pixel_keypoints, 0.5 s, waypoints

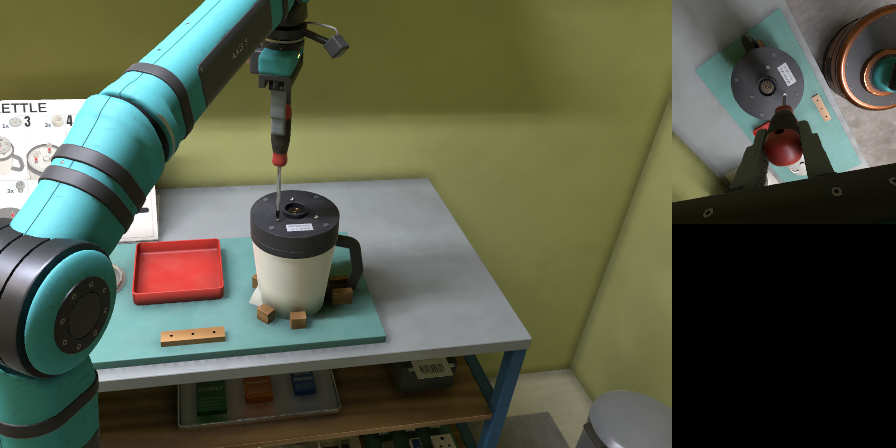R -85 -159 999, -6 83 55, -12 54 -83, 31. Base. Camera 811, 7 -84 -54

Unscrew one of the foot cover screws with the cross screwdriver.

R446221497440328491448344501 B500500500
